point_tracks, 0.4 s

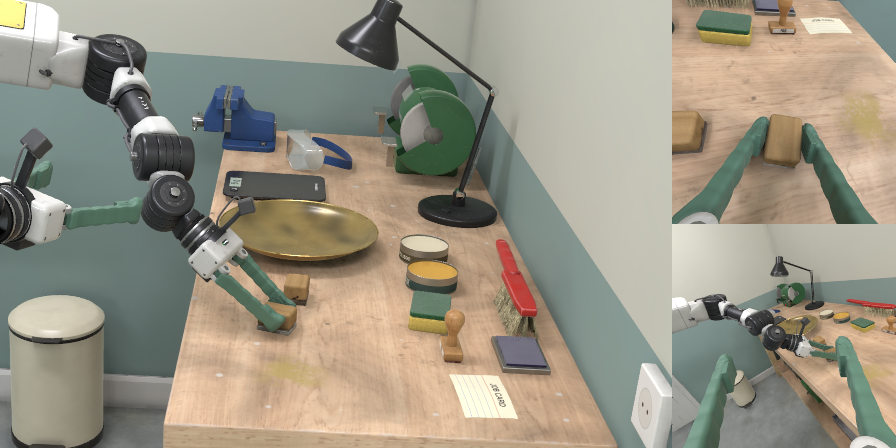R -318 -40 1413, 36 -17 92, 89 35 -29, 124. L -92 143 1760, 71 70 2, -28 31 -91, 39. Camera 771, 8 -94 -34
0: (28.9, 206.2, 1.303)
1: (41.1, 172.9, 1.434)
2: (133.9, 211.0, 1.392)
10: (224.0, 259.5, 1.758)
11: (271.3, 319.5, 1.733)
12: (283.5, 305.5, 1.786)

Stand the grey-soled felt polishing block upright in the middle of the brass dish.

10: (227.5, 226.8, 1.760)
11: (275.8, 285.1, 1.740)
12: (285.9, 274.2, 1.785)
